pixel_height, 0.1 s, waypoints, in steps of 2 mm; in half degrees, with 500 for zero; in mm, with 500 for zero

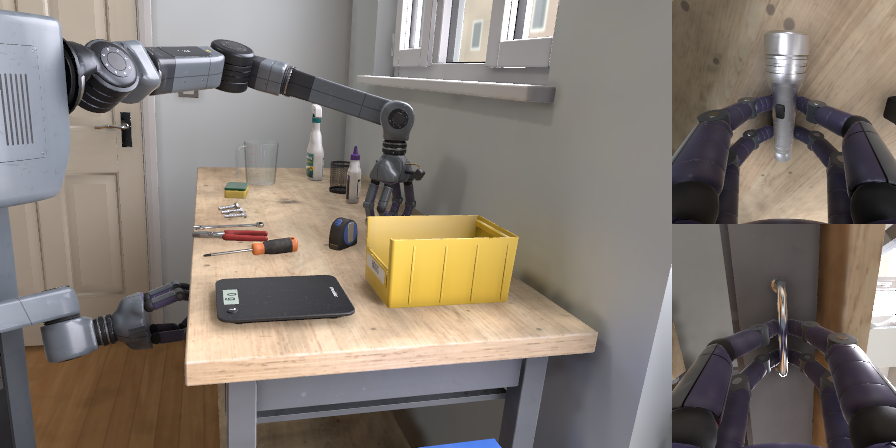R -255 484 1044, 90 -13 42, -13 -99 -3, 3, tips 22 -12 176, 22 10 176, -22 9 176, -22 -8 176. L 151 360 1314, 0 100 0, -73 0 -69, 23, tips 22 21 175, 22 -21 176, -22 -22 176, -22 21 176. Camera 1284, 1 27 96, 100 -5 0

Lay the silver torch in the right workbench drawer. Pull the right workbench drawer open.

R202304400499499500498t500509496i500488494m500489494r500512494 L387222462500500500486t500485494i500525490m500525490r500475490
